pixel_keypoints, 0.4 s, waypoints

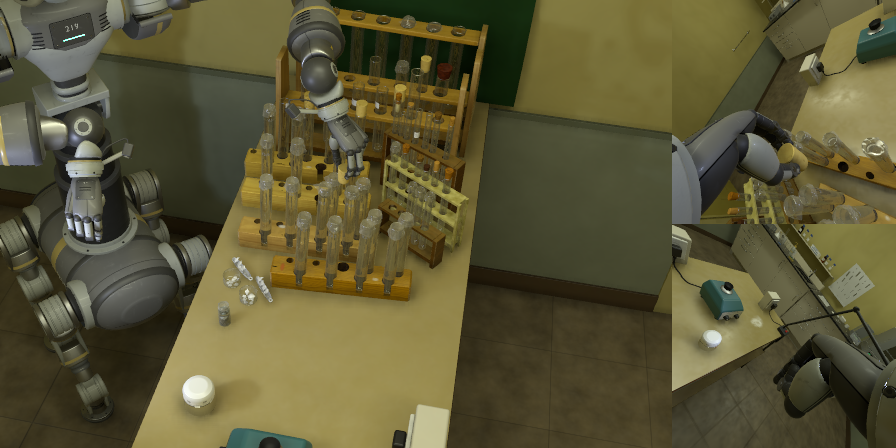R -441 23 1629, -7 76 64, 14 64 -75, 0, tips 18 37 67, 15 39 104, 5 36 63, -9 34 55, -19 32 51. L 19 -113 1822, -1 72 70, -66 -53 53, 19, tips 13 -22 105, 20 -55 105, 6 -54 105, -8 -36 47, -18 -35 43. Camera 1501, 3 -71 -70

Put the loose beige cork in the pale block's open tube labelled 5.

R255441500t500500500i500501501m500500500r500500500l500500501 L511326517506387515511399519t501489497i499504499m499505498r500500500l500500500
